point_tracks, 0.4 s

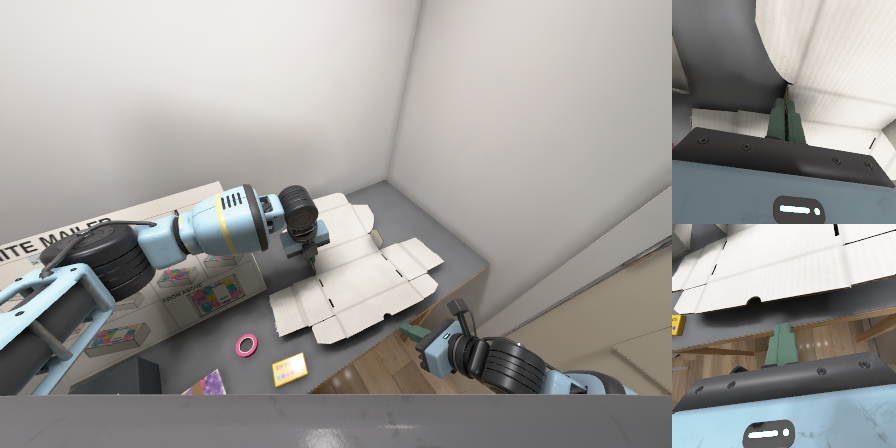R 164 246 521, -51 8 85, 81 -29 51, 0. L -72 97 625, 3 63 78, 91 -34 23, 2. Base. Head 0 47. Camera 567, 0 -68 -73
0: (455.8, 349.3, 0.418)
1: (402.8, 331.0, 0.516)
2: (408.3, 326.4, 0.526)
10: (302.9, 232.0, 0.532)
11: (312.9, 256.2, 0.628)
12: (305.4, 259.1, 0.623)
base: (0.000, 0.000, 0.000)
head: (-0.001, 0.821)

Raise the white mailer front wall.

0: (445.6, 334.8, 0.436)
1: (396.0, 320.1, 0.533)
2: (401.5, 315.8, 0.543)
10: (303.0, 232.0, 0.532)
11: (312.6, 256.3, 0.627)
12: (305.8, 259.0, 0.623)
base: (0.000, 0.000, -0.001)
